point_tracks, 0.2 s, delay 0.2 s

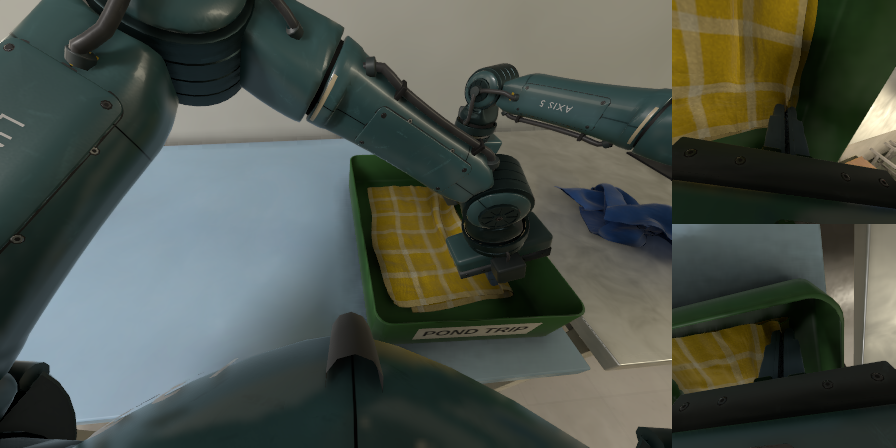R 259 -86 562, 0 69 72, 100 -4 4, 3. L 261 85 401, 47 57 68, 88 -35 -31, 2. Base. Head 3 47. Camera 1178, 0 -68 -73
0: (468.9, 135.8, 0.476)
1: (443.2, 185.7, 0.562)
2: (452.9, 185.4, 0.563)
10: (493.0, 235.8, 0.320)
11: (502.7, 273.2, 0.398)
12: (488.0, 277.1, 0.404)
base: (0.000, 0.000, 0.000)
head: (0.052, 0.819)

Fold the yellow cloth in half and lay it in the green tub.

0: (468.8, 136.7, 0.477)
1: (442.6, 186.3, 0.563)
2: (453.5, 186.0, 0.564)
10: (493.0, 236.8, 0.321)
11: (502.4, 273.8, 0.399)
12: (489.1, 277.3, 0.405)
